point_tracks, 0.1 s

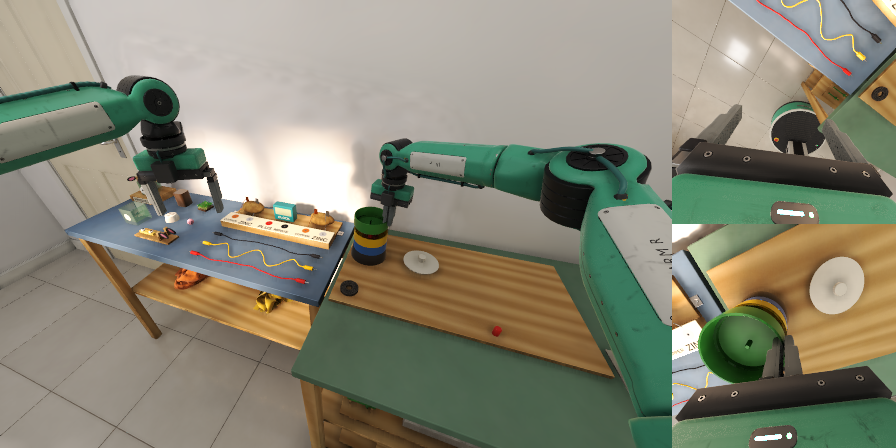R 161 -9 758, 0 82 57, 87 28 -41, 4. L -314 -35 533, 0 83 56, 100 -5 8, 110. Base. Camera 586, 0 -83 -56
0: (392.5, 184.5, 0.689)
1: (383.8, 219.1, 0.763)
2: (391.1, 221.2, 0.753)
10: (167.9, 151.3, 0.466)
11: (220.3, 205.1, 0.538)
12: (157.3, 208.0, 0.528)
base: (0.000, 0.000, 0.000)

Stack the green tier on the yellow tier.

0: (392.2, 186.1, 0.692)
1: (384.0, 220.5, 0.765)
2: (390.2, 222.4, 0.757)
10: (167.9, 151.4, 0.466)
11: (220.3, 205.1, 0.538)
12: (157.4, 208.0, 0.528)
